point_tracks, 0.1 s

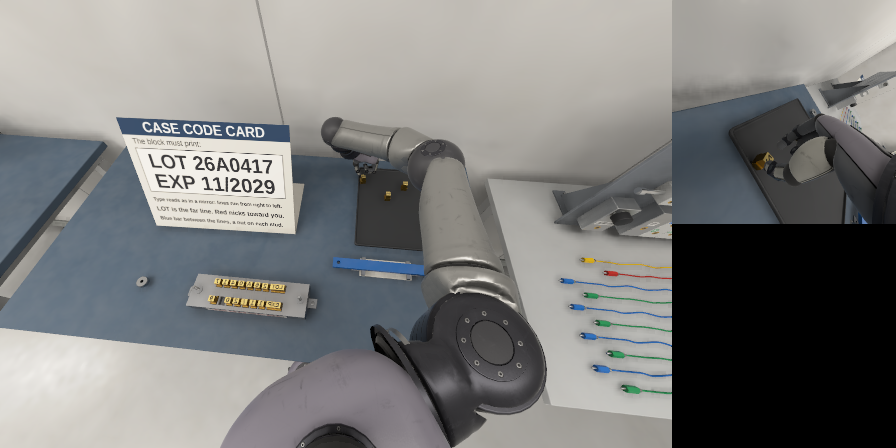R 92 -167 779, 1 50 86, 99 -14 8, 11, tips 13 22 104, 13 56 105, 5 36 62, -9 34 55. Base. Head -25 59. Camera 640, 0 -51 -86
0: (368.0, 140.8, 0.675)
1: (359.1, 171.4, 0.778)
2: (368.6, 170.1, 0.780)
3: (0.013, 0.022, 0.104)
4: (0.013, 0.056, 0.105)
5: (0.005, 0.036, 0.062)
6: (-0.009, 0.034, 0.055)
base: (0.000, 0.000, 0.000)
head: (-0.429, 1.037)

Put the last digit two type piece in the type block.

0: (367.9, 141.5, 0.676)
1: (358.9, 171.9, 0.779)
2: (368.3, 170.7, 0.781)
3: (0.013, 0.023, 0.104)
4: (0.013, 0.055, 0.105)
